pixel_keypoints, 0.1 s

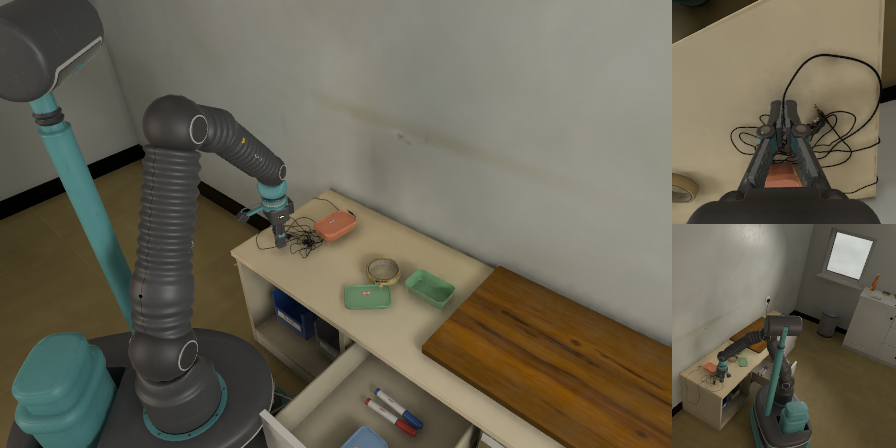R -155 50 1341, 4 79 61, -48 -52 71, 1. Camera 1282, -4 -79 -61

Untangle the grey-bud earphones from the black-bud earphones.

R439460501444514503443511499
